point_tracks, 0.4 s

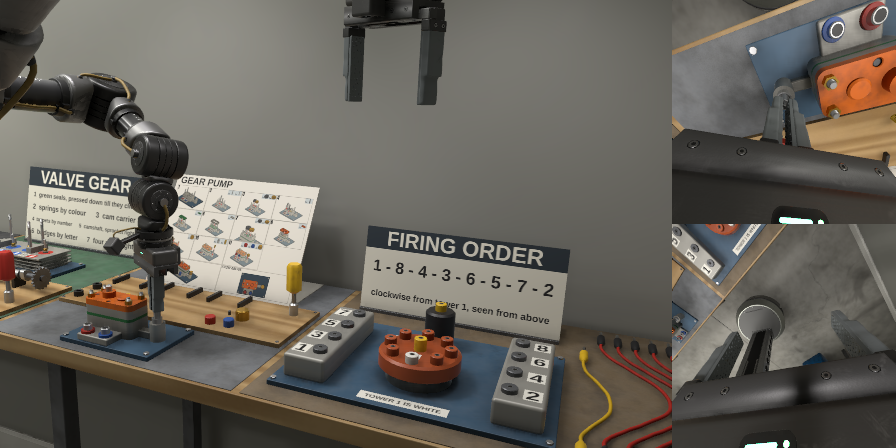R 58 -148 665, -3 98 22, 61 19 -77, 110. L -347 156 1146, -4 97 22, -60 -20 78, 5. Camera 484, 3 -98 -22
0: (392.5, -22.5, 0.639)
1: (350.3, 90.3, 0.714)
2: (429.4, 92.6, 0.615)
10: (153.7, 243.5, 1.120)
11: (153.2, 301.4, 1.156)
12: (158.0, 305.4, 1.136)

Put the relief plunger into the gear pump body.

0: (392.8, -22.3, 0.639)
1: (350.5, 90.5, 0.715)
2: (429.6, 92.8, 0.615)
10: (153.8, 249.0, 1.122)
11: (153.9, 307.2, 1.156)
12: (157.6, 310.4, 1.140)
